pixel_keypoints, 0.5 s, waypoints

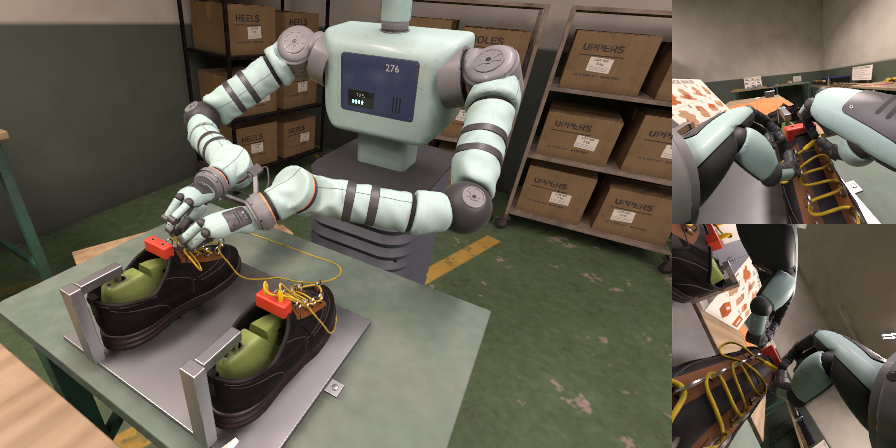R -282 21 636, -49 85 -18, 0 -21 -98, 0, tips 14 32 90, 17 43 92, 5 37 55. L -243 35 624, -78 50 39, 37 -14 92, 7, tips 15 -25 90, 15 -52 92, 5 -37 60. Base. Camera 491, 6 -86 -50

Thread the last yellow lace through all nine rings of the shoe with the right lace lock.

R370424523330508506326503507t501505498i500496498m500501500 L407471556352517512343516518t500499500i500500500m500501502 B500500500
